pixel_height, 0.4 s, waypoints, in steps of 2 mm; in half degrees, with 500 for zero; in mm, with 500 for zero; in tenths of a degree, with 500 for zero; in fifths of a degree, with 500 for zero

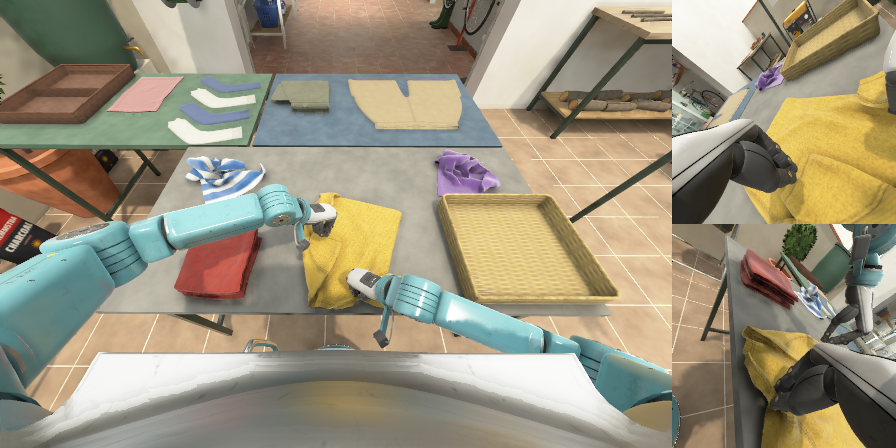R 60 595 177, 0 100 0, -68 0 73, 0, tips 14 39 125, 22 50 125, 5 51 126. L -33 554 342, 0 100 0, -76 0 -65, 0, tips 14 -42 124, 21 -49 125, 4 -50 125. Base. Head 0 56. Camera 1432, 0 83 56, 100 0 0

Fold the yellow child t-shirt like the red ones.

R358293418500500500501t506542477i496474485m500486492 L324233437500500500501t501500499i502497501m501499500 E500499
